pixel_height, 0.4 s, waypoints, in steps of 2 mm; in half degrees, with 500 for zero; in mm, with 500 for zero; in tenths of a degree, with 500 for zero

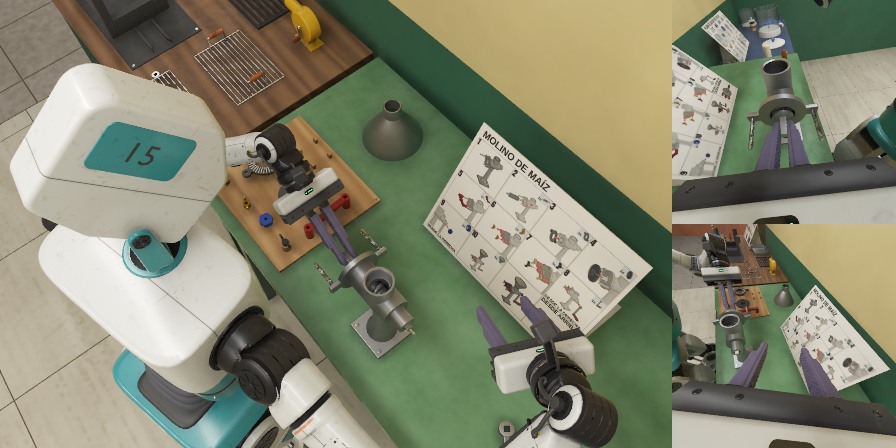R 184 939 343, -16 64 75, 98 0 21, 60. L -74 1095 524, 47 63 -62, -80 0 -60, 12. Base. Camera 2096, -8 88 48, 100 9 0

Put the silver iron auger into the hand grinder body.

R503310578 L348257501498500499488 B500500500
